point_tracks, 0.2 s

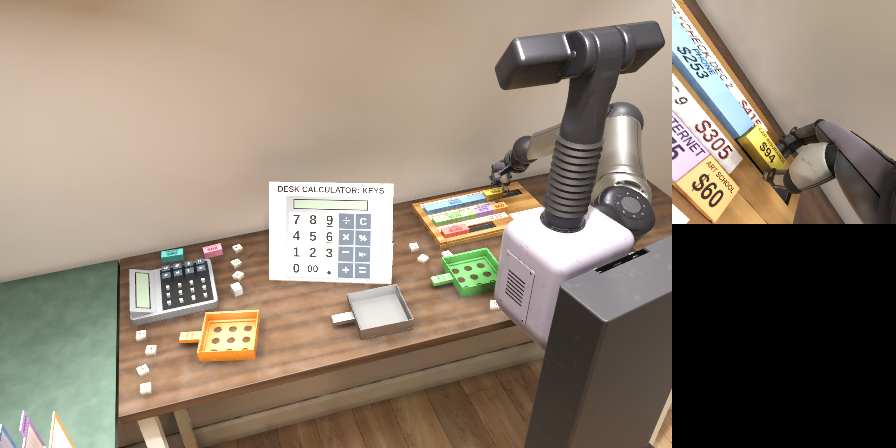R 463 -98 1718, 14 79 60, -31 -54 78, 22, tips 12 22 105, 20 56 105, 5 56 105, -8 36 47. Base. Camera 995, -5 -81 -59
0: (500.9, 151.6, 1.646)
1: (503.9, 191.9, 1.702)
2: (496.2, 184.5, 1.734)
3: (0.012, 0.022, 0.105)
4: (0.020, 0.056, 0.105)
5: (0.005, 0.056, 0.105)
6: (-0.008, 0.036, 0.047)
base: (0.000, 0.000, 0.000)

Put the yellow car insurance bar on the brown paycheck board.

0: (499.9, 154.1, 1.649)
1: (501.6, 192.9, 1.710)
2: (496.6, 188.1, 1.731)
3: (0.013, 0.034, 0.101)
4: (0.020, 0.052, 0.104)
5: (0.005, 0.050, 0.104)
